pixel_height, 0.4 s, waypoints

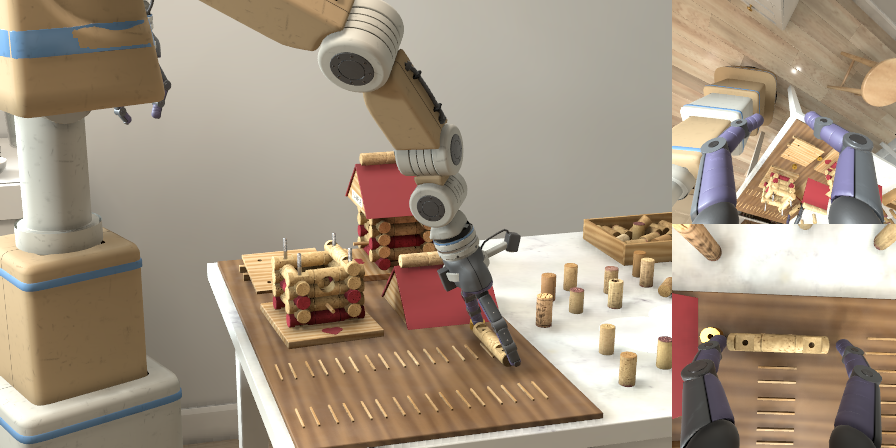R 223 625 1503, 37 93 9, 23 1 -97, 126, tips 0 -75 145, 0 71 146. L -357 388 2001, 0 100 0, 69 0 73, 48, tips 0 33 146, 0 -32 146. Base. Camera 658, 0 29 96, 100 1 0

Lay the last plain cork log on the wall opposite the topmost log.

R493341026499500500490t500507502i500500500 L141112270500500500499t500500500i500500500 B500500500
